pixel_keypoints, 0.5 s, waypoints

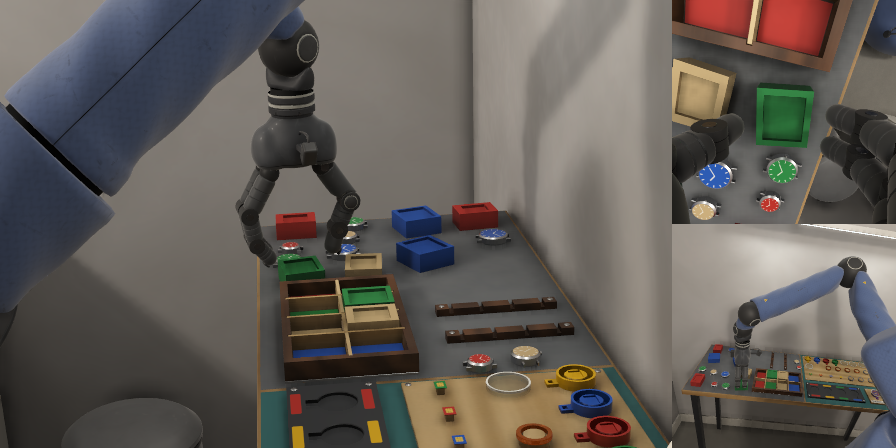R -49 26 1491, 4 95 31, -97 11 -21, 68, tips 0 -46 176, 15 44 178, -15 44 178. Base. Camera 550, -5 -95 -32

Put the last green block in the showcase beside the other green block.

R459423506490548504437558506t500506500i500494500m500494500 B500500500
